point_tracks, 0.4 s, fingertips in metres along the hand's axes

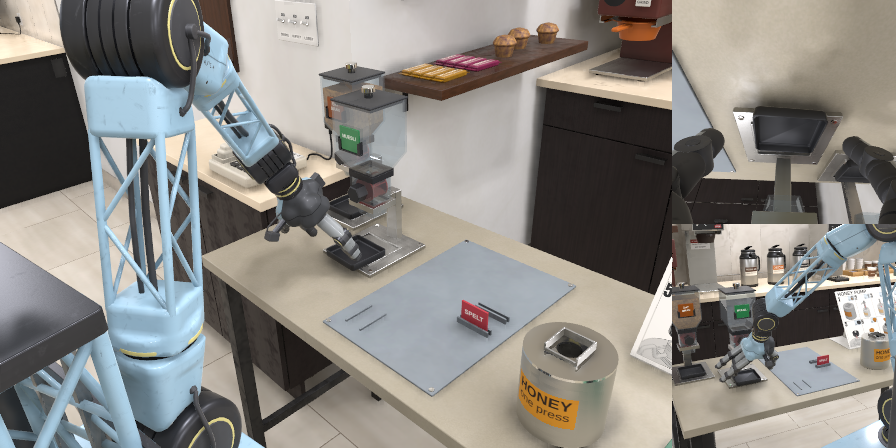R -12 34 1257, 44 58 69, -65 -32 69, 116, tips 0 -70 176, 30 124 157, 0 69 178, -30 124 157. Base. Camera 697, -6 -88 -47
0: (302.8, 205.3, 1.175)
1: (350.8, 250.2, 1.211)
2: (309.8, 228.6, 1.304)
3 thumb: (0.000, -0.070, 0.176)
4 index: (0.030, 0.124, 0.157)
5 middle: (0.000, 0.069, 0.178)
6 ring: (-0.030, 0.124, 0.157)
base: (0.000, 0.000, 0.000)

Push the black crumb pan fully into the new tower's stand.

0: (314.3, 223.4, 1.162)
1: (362.6, 268.3, 1.198)
2: (320.0, 245.0, 1.292)
3 thumb: (0.000, -0.071, 0.176)
